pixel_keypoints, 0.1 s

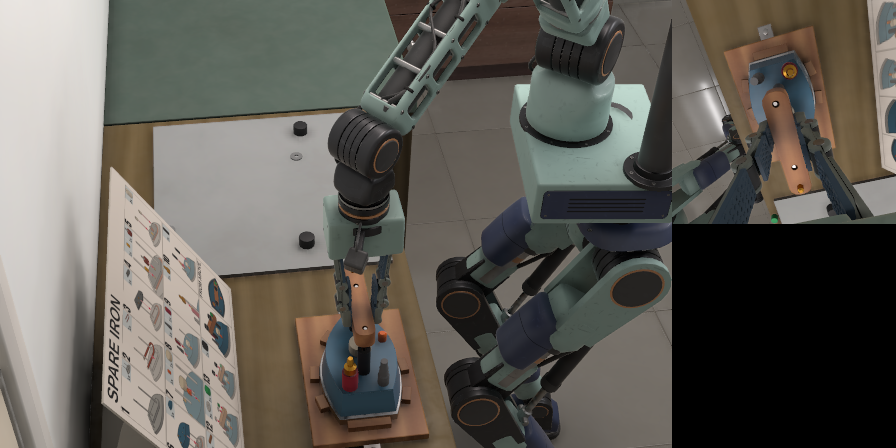R 34 114 1458, 0 74 67, -99 9 -10, 27. Base. Camera 1988, 1 -75 -66

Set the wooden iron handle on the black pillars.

R526535504537629504511633504 B500500500
